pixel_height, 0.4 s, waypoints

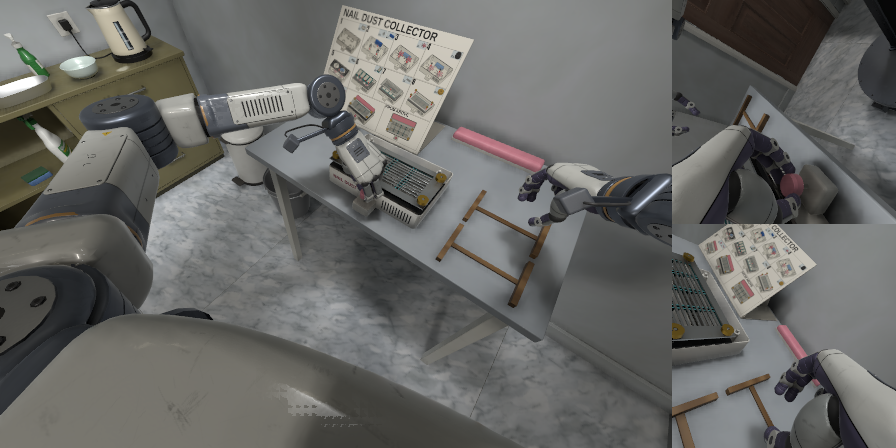R 359 368 300, 2 98 20, 7 -20 98, 34, tips 15 22 124, 23 71 125, 6 72 125, -10 40 66, -22 39 59. L 69 453 422, 23 96 17, -57 -1 82, 18, tips 15 -31 123, 24 -65 125, 6 -64 124, -10 -42 56, -22 -42 51. Base. Head 23 54. Camera 520, 0 81 58, 100 0 0

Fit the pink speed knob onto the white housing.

R531207152t500500500i500501500m500499500r500500500l501500499 L364192059500500500485t501490497i499506498m500504499r500501501l500500500 B500500500 E496500
